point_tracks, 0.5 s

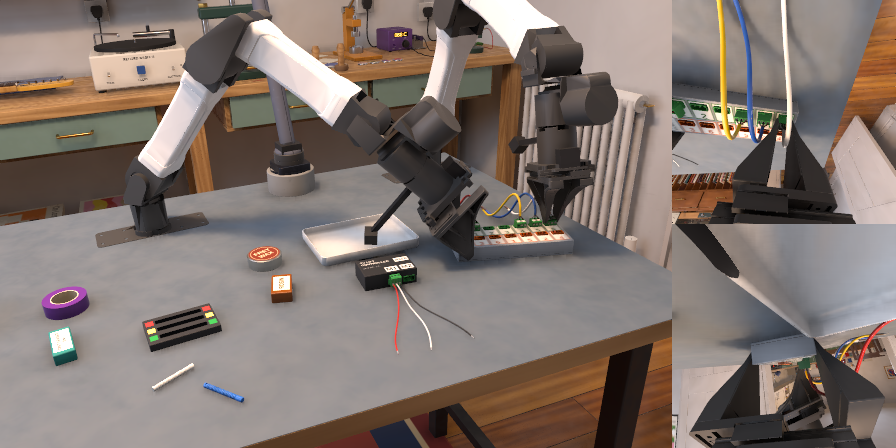R 199 30 920, 76 57 31, -6 -42 91, 70. L 348 -14 934, 11 98 16, 99 -11 -2, 14. Camera 431, -5 -91 -41
0: (404.9, 198.3, 0.883)
1: (466.6, 255.2, 0.880)
2: (452.5, 230.1, 0.961)
10: (545.2, 140.4, 0.914)
11: (559.7, 213.4, 0.934)
12: (538.5, 215.7, 0.934)

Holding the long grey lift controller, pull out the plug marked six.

0: (404.9, 198.1, 0.883)
1: (466.0, 253.4, 0.883)
2: (453.5, 231.1, 0.956)
10: (557.5, 135.8, 0.912)
11: (558.3, 210.9, 0.932)
12: (543.5, 210.6, 0.930)
